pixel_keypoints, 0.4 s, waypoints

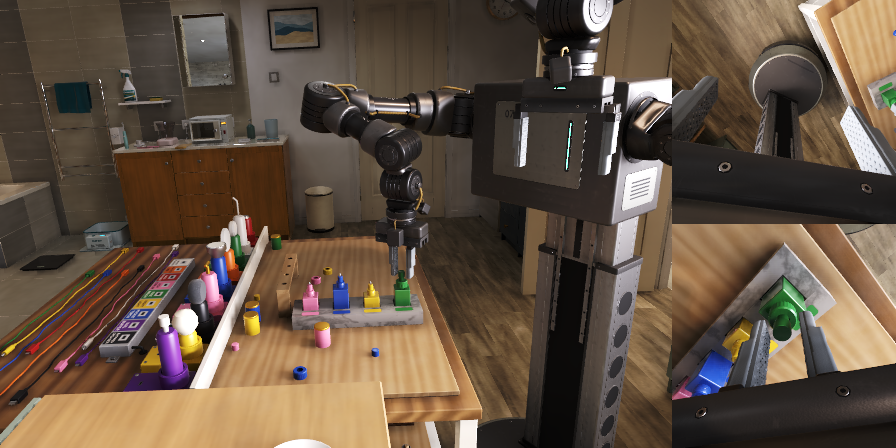R 154 110 1130, 5 95 31, 85 12 -51, 28. L 332 -92 720, 5 95 30, -72 -17 67, 110. Base. Camera 580, -5 -95 -30

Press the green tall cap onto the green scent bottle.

R553473518540542521567548514 L729280500 B500500500
